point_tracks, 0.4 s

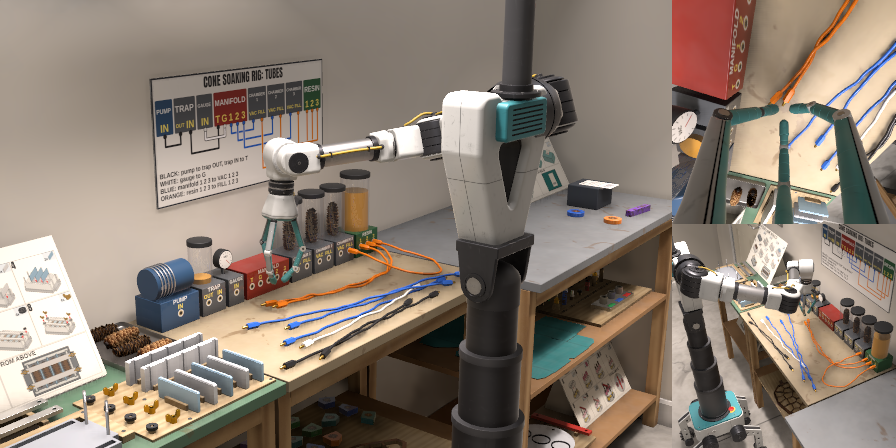R -140 126 2210, -6 97 22, 64 20 -75, 19, tips 0 -16 200, 14 8 199, -14 8 200. Base. Camera 1634, 0 -96 -26
0: (278.3, 227.0, 2.185)
1: (271.1, 274.4, 2.225)
2: (280.8, 278.5, 2.196)
3: (0.000, -0.016, 0.200)
4: (0.014, 0.008, 0.199)
5: (-0.014, 0.008, 0.200)
base: (0.000, 0.000, 0.000)

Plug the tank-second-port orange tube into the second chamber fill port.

0: (283.5, 232.9, 2.195)
1: (276.2, 280.0, 2.235)
2: (286.0, 284.1, 2.206)
